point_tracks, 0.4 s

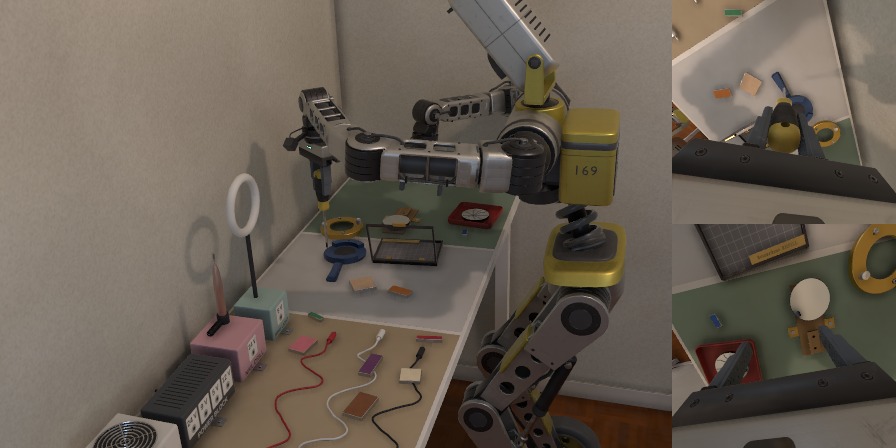R 230 -97 2166, -4 94 35, -94 -15 31, 94. L -33 -87 1891, 7 91 42, -52 -32 79, 33. Base. Camera 949, -8 -90 -42
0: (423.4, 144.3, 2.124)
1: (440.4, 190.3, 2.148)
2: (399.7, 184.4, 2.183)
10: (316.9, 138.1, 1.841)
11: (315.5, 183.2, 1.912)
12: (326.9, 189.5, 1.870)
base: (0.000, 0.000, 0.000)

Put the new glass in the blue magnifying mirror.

0: (412.4, 150.8, 2.128)
1: (413.3, 200.5, 2.121)
2: (390.5, 185.9, 2.211)
10: (316.9, 138.1, 1.841)
11: (319.0, 185.0, 1.899)
12: (323.3, 187.4, 1.883)
